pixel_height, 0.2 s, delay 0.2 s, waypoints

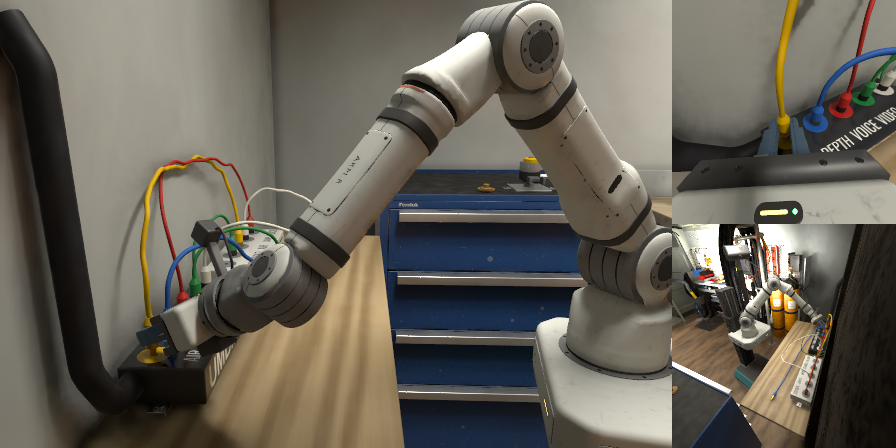R -230 296 602, -79 44 42, 47 0 88, 15. Camera 379, 0 25 97, 100 0 0

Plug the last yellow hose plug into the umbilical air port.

R156351055499501497485
